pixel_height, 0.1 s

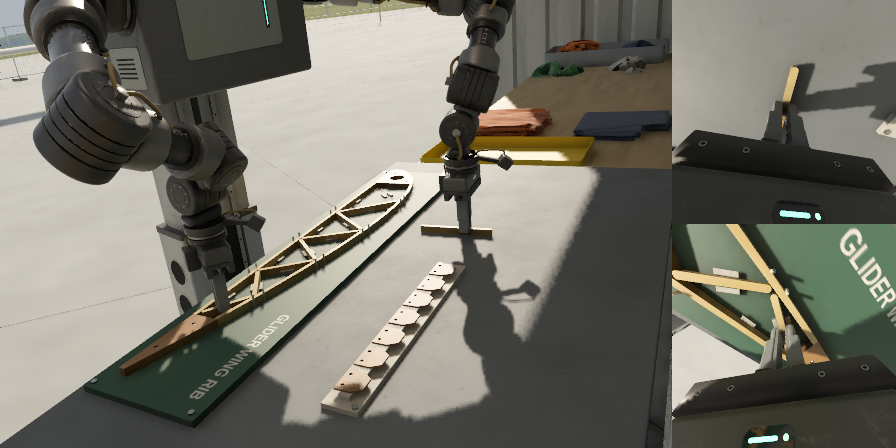R -259 466 899, 0 100 0, 42 0 -91, 7. L 208 478 1138, 0 100 0, -45 0 -89, 7. Base. Camera 498, -5 36 93, 99 13 0

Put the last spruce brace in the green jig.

R221302031500500500510 L464225020500500500493 B500500500
